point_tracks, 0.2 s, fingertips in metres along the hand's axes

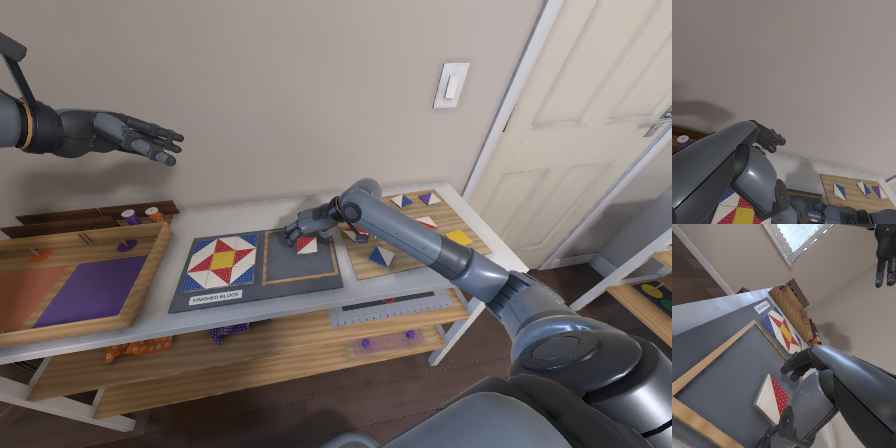R -76 47 678, -20 52 83, -98 -5 -21, 86, tips 18 -6 123, 28 96 125, 6 97 124, -13 40 66. L -290 -130 424, 77 26 58, 42 48 -77, 96, tips 17 13 122, 29 -106 124, 6 -107 125, -18 -107 121. Camera 530, 0 -73 -68
0: (313.5, 216.7, 0.578)
1: (326.5, 240.4, 0.689)
2: (288.6, 239.2, 0.666)
3 thumb: (0.018, -0.006, 0.123)
4 index: (0.028, 0.096, 0.125)
5 middle: (0.006, 0.097, 0.124)
6 ring: (-0.013, 0.040, 0.066)
10: (73.9, 113.2, 0.355)
11: (165.5, 158.1, 0.379)
12: (173.0, 141.5, 0.469)
13 thumb: (0.017, 0.013, 0.122)
14 index: (0.029, -0.106, 0.124)
15 middle: (0.006, -0.107, 0.125)
16 ring: (-0.018, -0.107, 0.121)

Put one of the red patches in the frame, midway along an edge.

0: (310.1, 210.1, 0.565)
1: (325.6, 234.6, 0.676)
2: (286.9, 234.4, 0.656)
3 thumb: (0.018, -0.005, 0.123)
4 index: (0.029, 0.096, 0.125)
10: (73.7, 113.1, 0.354)
11: (165.4, 157.9, 0.379)
12: (172.8, 141.5, 0.468)
